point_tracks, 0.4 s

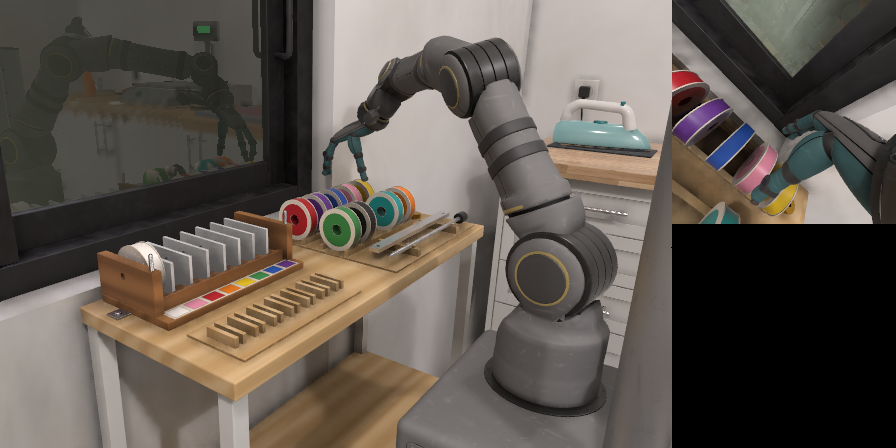R 18 -104 1114, -3 96 29, -81 -19 55, 81, tips 13 -8 104, 18 85 106, 3 86 106. Base. Camera 322, 2 -95 -30
0: (345.7, 112.0, 1.080)
1: (364.6, 175.5, 1.087)
2: (323.8, 168.6, 1.142)
3: (0.013, -0.008, 0.104)
4: (0.018, 0.085, 0.106)
5: (0.003, 0.086, 0.106)
base: (0.000, 0.000, 0.000)

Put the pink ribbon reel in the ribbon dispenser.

0: (344.9, 118.5, 1.082)
1: (364.1, 181.7, 1.090)
2: (323.5, 174.6, 1.145)
3: (0.013, -0.007, 0.105)
4: (0.018, 0.086, 0.106)
5: (0.003, 0.086, 0.105)
